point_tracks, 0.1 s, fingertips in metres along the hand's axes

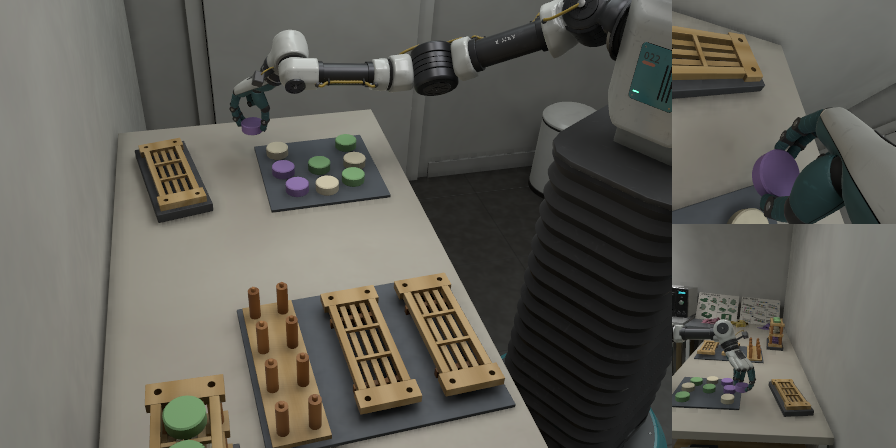R -199 -239 1649, -1 79 61, -88 -29 37, 45, tips 15 15 124, 24 75 126, 6 76 125, -10 43 56, -22 41 51. Base. Camera 912, 1 -79 -61
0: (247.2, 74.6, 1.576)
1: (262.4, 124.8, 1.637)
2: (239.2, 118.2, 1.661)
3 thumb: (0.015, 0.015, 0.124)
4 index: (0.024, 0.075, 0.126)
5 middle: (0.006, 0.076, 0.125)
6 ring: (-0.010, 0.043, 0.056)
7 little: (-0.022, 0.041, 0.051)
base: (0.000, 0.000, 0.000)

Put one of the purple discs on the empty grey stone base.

0: (247.0, 74.7, 1.575)
1: (259.6, 124.1, 1.640)
2: (241.6, 119.0, 1.658)
3 thumb: (0.016, 0.031, 0.122)
4 index: (0.023, 0.067, 0.124)
5 middle: (0.006, 0.067, 0.123)
6 ring: (-0.010, 0.042, 0.056)
7 little: (-0.021, 0.041, 0.051)
base: (-0.016, -0.026, 0.037)
